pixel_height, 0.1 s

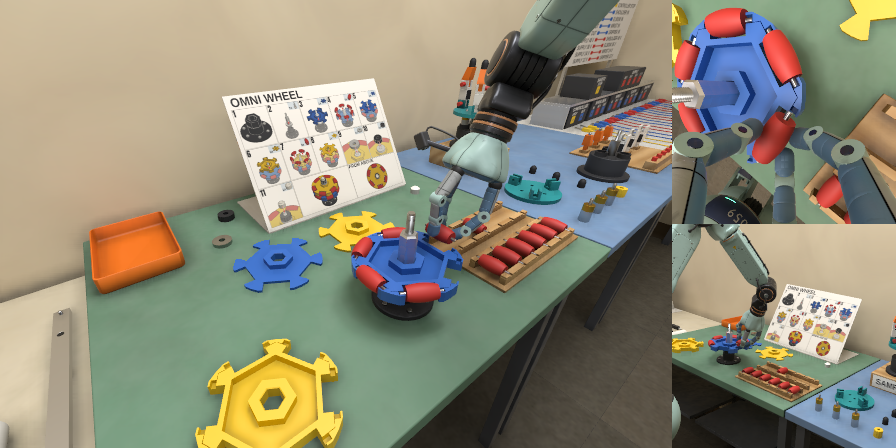R 171 275 441, -35 91 -23, 74 42 52, 21, tips 0 -29 148, 11 7 148, -11 7 148. Base. Camera 376, -1 51 86, 100 2 0

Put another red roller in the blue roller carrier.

R444229099498499500485t500506498i499497499m502496499
